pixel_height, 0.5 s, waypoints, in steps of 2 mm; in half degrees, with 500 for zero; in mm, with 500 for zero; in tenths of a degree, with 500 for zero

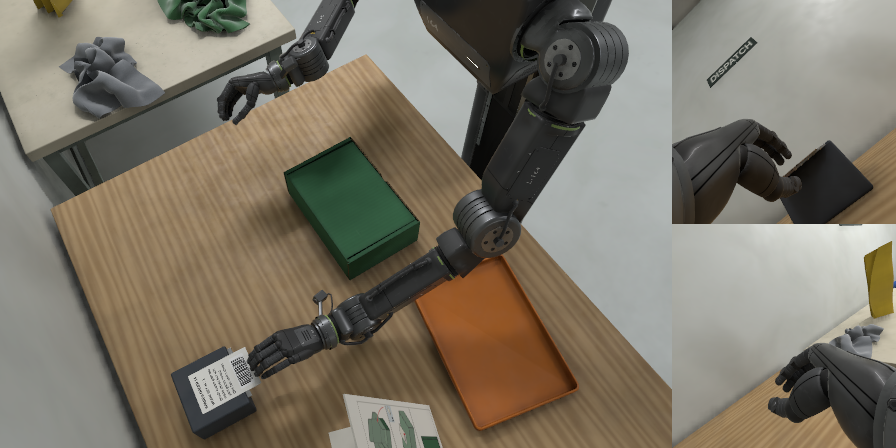R -270 888 764, -44 38 -82, -90 -14 42, 16, tips 12 25 105, 17 54 106, 3 53 105, -10 54 102, -23 56 92. L -199 1013 289, -78 47 -42, 41 88 22, 24, tips 13 -21 105, 18 -57 105, 3 -58 106, -11 -58 103, -23 -60 92. Base. Camera 1872, -5 87 49, 100 6 0

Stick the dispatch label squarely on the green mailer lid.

R229115492500500500499t500499500i500500500l500500500 L248366428500500499499t499501500m500500499r500499500l500500500 B500500500
